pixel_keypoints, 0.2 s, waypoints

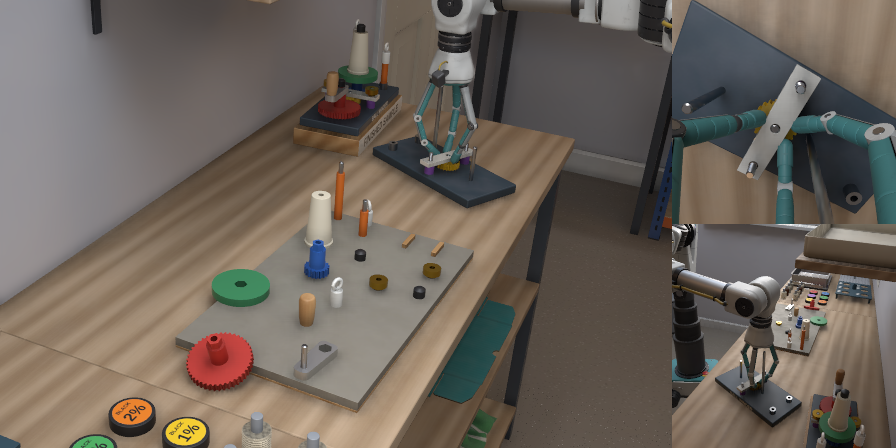R 206 -134 1752, -3 89 45, -59 -38 71, 23, tips 0 -25 199, 11 8 198, -12 8 198. Base. Camera 746, 6 -88 -47

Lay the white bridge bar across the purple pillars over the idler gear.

R613296496617393496599380498t500498500i502500500m498501500 B500500500
